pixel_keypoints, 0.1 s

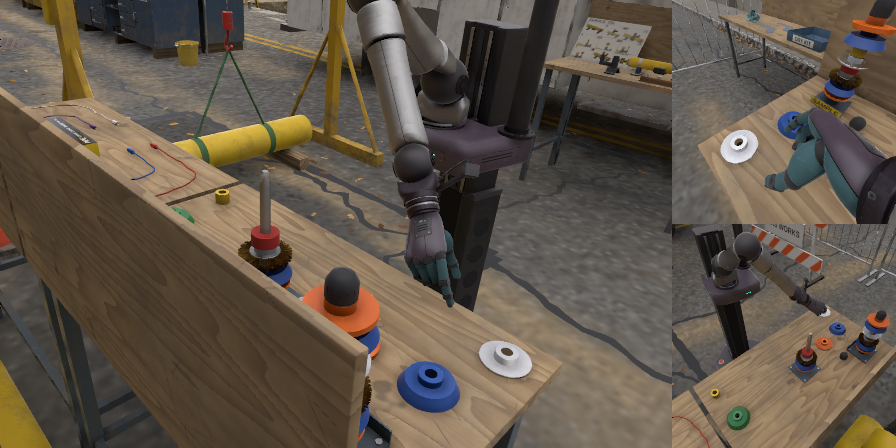R 210 111 942, 42 86 29, -32 44 -84, 52, tips 15 1 125, 14 92 126, 7 44 74, -10 40 66, -21 39 59. Base. Camera 653, 6 -87 -48

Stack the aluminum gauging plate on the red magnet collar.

R627546469649612477652645478t500499500i500501500m500500499r500500500l500500499 B500500500
